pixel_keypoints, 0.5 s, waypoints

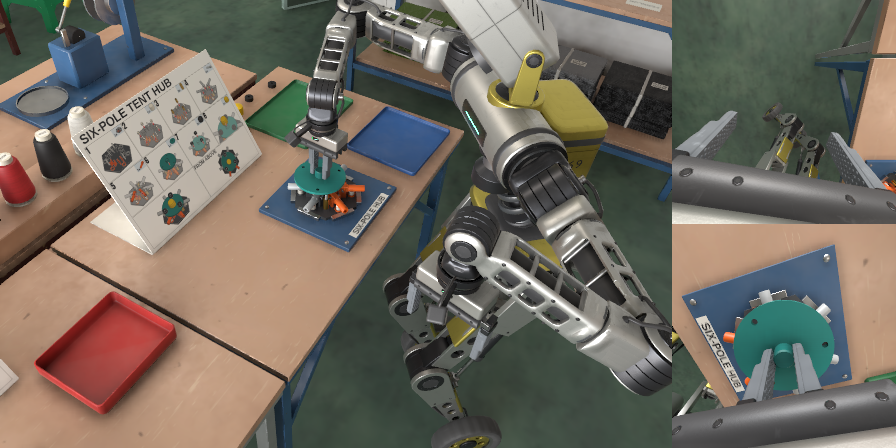R -37 -125 1371, -5 70 71, -83 -42 36, 23. L 169 160 913, -4 70 71, -73 -50 46, 110. Base. Camera 997, 4 -70 -71

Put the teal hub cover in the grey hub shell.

R492360516494423518486419512 L621579500 B500500500
